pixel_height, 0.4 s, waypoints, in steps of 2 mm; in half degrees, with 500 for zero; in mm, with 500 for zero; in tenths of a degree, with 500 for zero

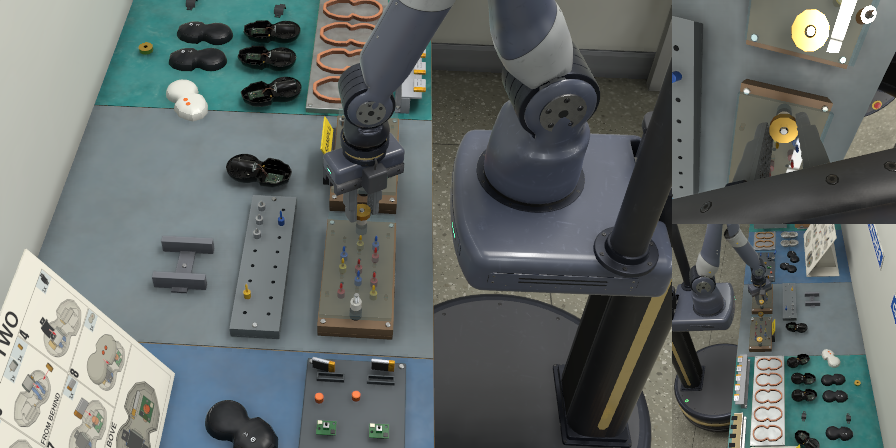R 44 1026 965, 0 100 -1, 90 0 44, 27. Base. Camera 1902, 0 74 67, 100 0 0

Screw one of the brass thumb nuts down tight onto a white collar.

R361208438500611500473 B500500500
